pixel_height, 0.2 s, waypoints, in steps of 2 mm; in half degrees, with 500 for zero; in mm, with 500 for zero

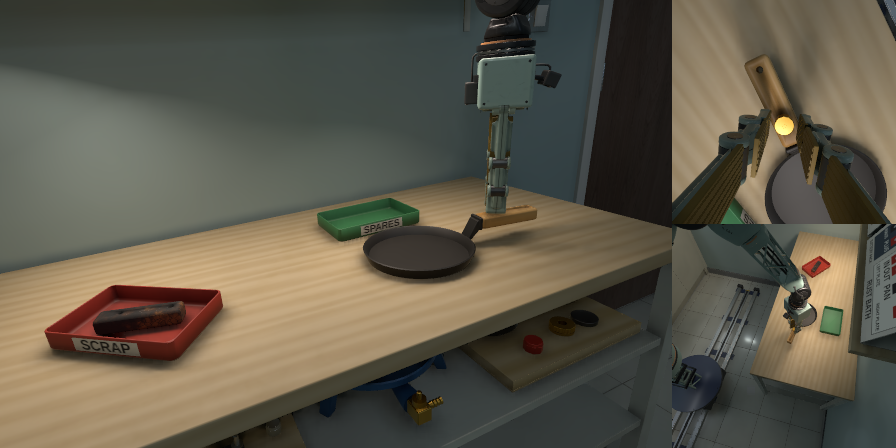R 280 228 704, 0 100 0, -29 0 -96, 34. Camera 1115, -3 34 94, 100 8 0

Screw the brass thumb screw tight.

R495196444500459500500
